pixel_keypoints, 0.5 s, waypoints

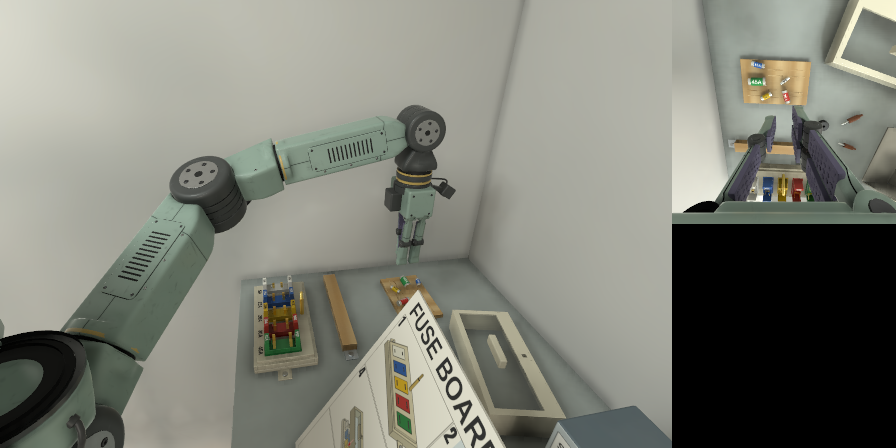R 138 55 725, -1 89 46, 25 45 -86, 20. Base. Camera 524, 2 -89 -46

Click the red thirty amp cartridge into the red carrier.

R575512551562580544574594551 B500500500
